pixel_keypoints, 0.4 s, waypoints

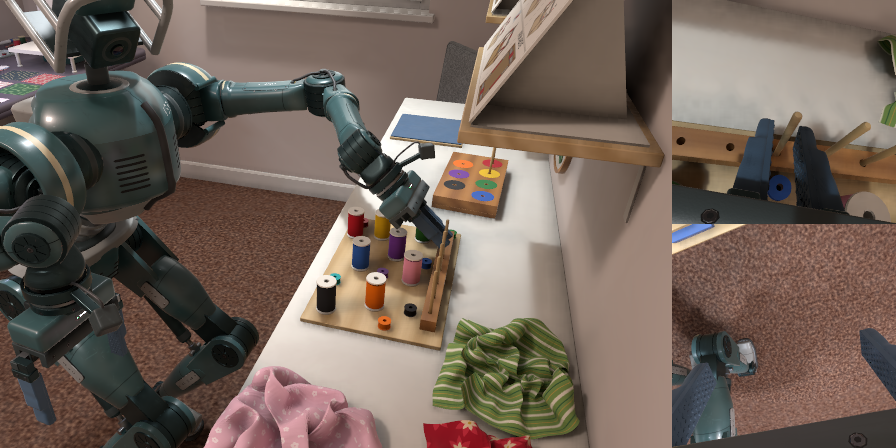R -309 188 678, -3 86 50, -37 46 -81, 110. L 187 24 965, 70 71 10, -35 46 -82, 17. Base. Camera 571, 3 -86 -50

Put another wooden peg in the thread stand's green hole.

R227610500 L559448500605524507607516493 B500500500
